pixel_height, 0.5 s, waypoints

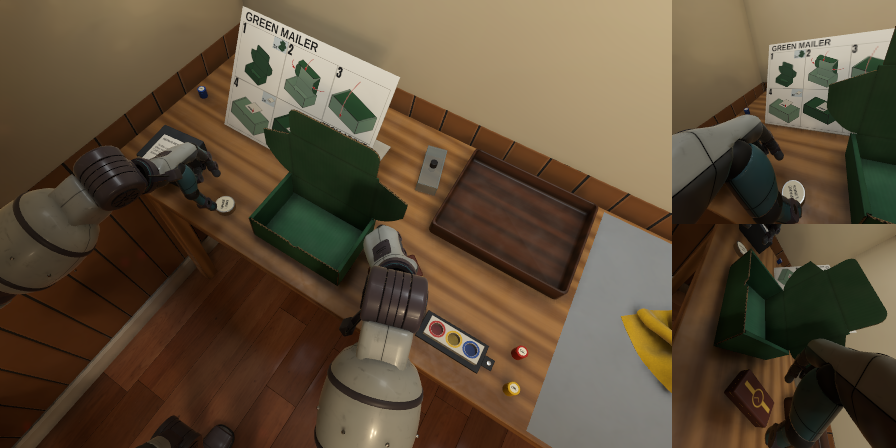R 154 733 321, 50 85 17, -32 -1 95, 50, tips 22 10 154, 22 106 155, 8 54 93. L -257 745 505, 40 92 1, 5 -1 -100, 45, tips 22 -13 153, 22 -103 155, 8 -54 93. Camera 832, 3 87 49, 100 -3 0

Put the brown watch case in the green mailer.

R395257098496501515501t500500500i500501500m500500499 L211186088500500499501t500500500i500499500m500500501
